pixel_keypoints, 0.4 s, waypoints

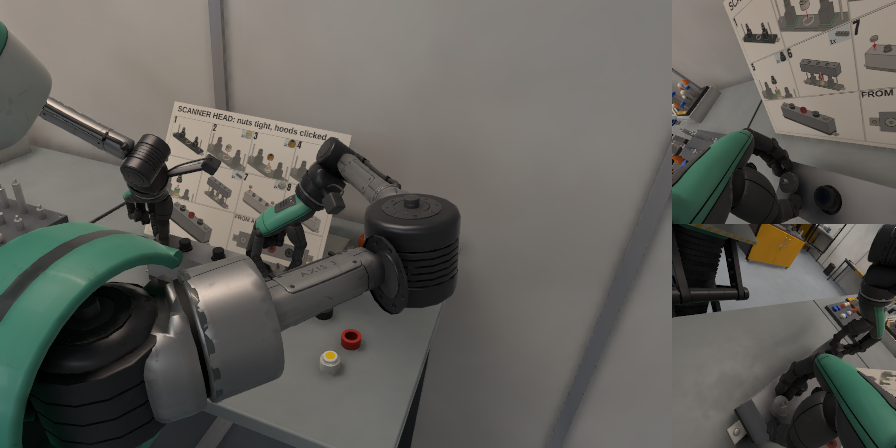R -101 76 876, -3 87 49, -100 1 -9, 30, tips 15 24 124, 23 69 125, 7 68 125, -10 41 64, -21 39 59. L -329 21 946, -6 87 49, 40 47 -79, 30, tips 15 -24 124, 24 -69 126, 6 -69 125, -10 -41 65, -22 -39 59. Base. Camera 598, 5 -87 -50

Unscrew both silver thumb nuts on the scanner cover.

R442474499453574478434554521t500499500i500500500m499501500r500499502l500500500 L318429498315525497336506501t500500500i500500500m500500500r500500500l500501499
